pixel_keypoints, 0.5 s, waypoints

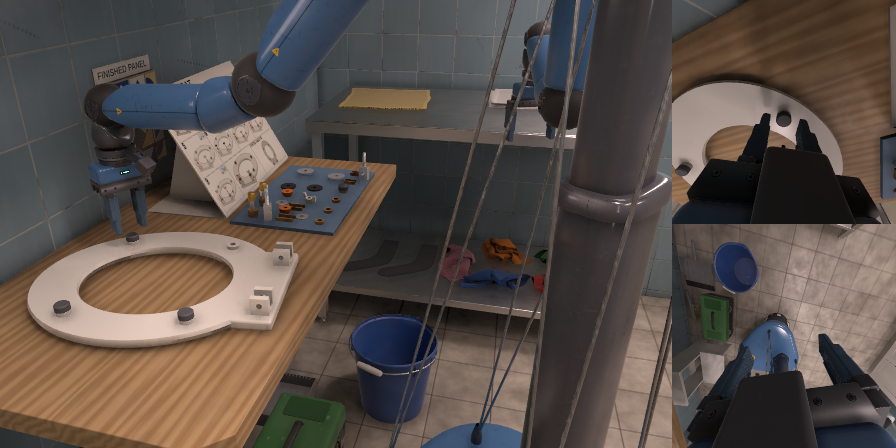R 471 -218 1391, 2 91 42, 99 -7 11, 94. L -392 -3 1085, 2 91 43, 75 -29 60, 38. Base. Camera 509, -2 -91 -42

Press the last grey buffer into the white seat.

R698291500669367500713363500 L283399497308483496279496496 B500500500
